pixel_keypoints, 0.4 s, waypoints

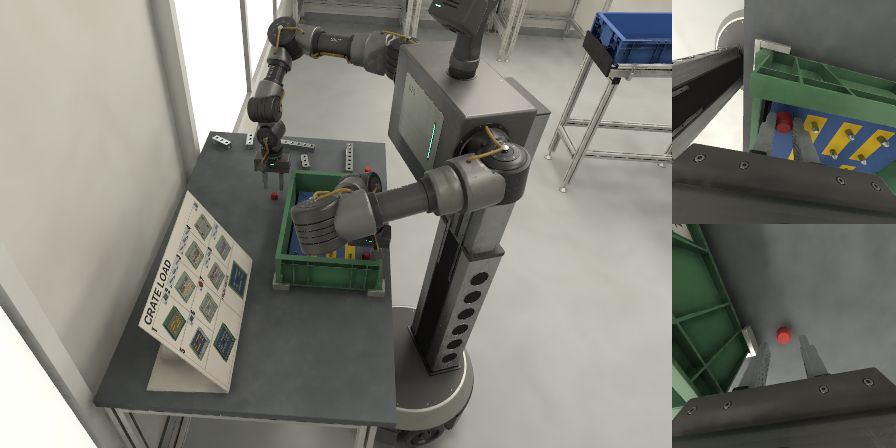R -208 -128 1642, -5 73 68, -100 -7 0, 40. L 85 86 1388, -4 58 82, -100 -7 1, 23. Base. Camera 1096, 5 -73 -68

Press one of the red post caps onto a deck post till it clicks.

R436398500 L533511504525546504532548504 B500500500
